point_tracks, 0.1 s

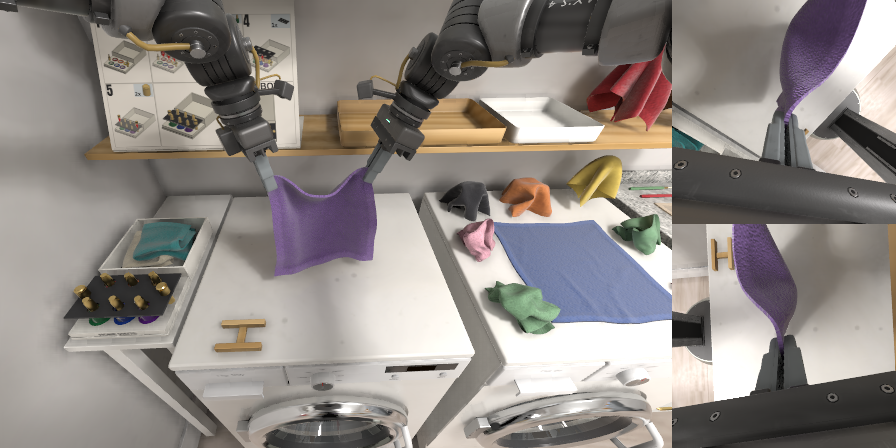R 65 -98 555, -44 72 54, -20 -67 72, 3. L -121 -75 508, 18 73 66, 50 51 -70, 3. Base. Head -3 41. Camera 557, 0 -75 -66
0: (402.5, 117.8, 0.490)
1: (369.6, 176.9, 0.547)
2: (366.2, 170.4, 0.564)
10: (241.8, 116.3, 0.429)
11: (270.1, 184.1, 0.500)
12: (265.9, 179.1, 0.516)
base: (0.000, 0.000, 0.000)
head: (-0.052, 0.721)

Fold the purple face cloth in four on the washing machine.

0: (400.7, 116.2, 0.492)
1: (371.7, 176.7, 0.551)
2: (367.9, 170.0, 0.569)
10: (239.7, 120.6, 0.435)
11: (268.1, 186.2, 0.508)
12: (265.5, 181.2, 0.523)
head: (-0.051, 0.719)
